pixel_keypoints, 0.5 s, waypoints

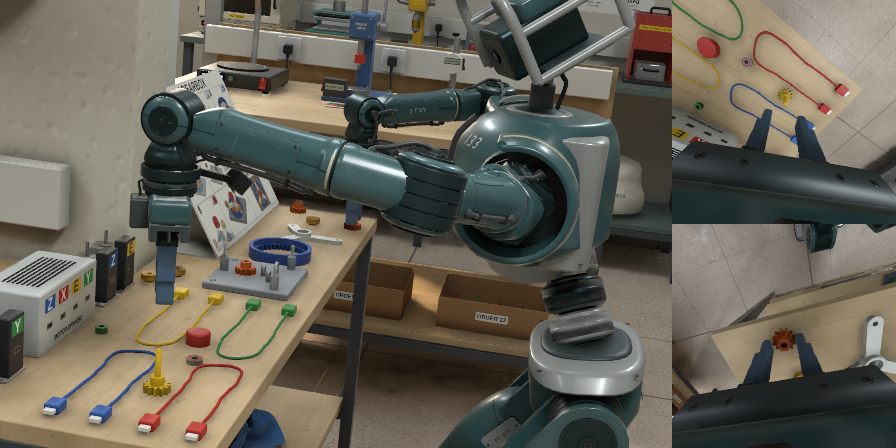R 34 -15 2187, -9 96 26, -23 24 -94, 32. L -206 77 1345, -9 96 25, 17 26 -95, 34. Base. Camera 574, 9 -96 -26

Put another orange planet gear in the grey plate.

R522399500517486494515490507 L334450500 B500500500
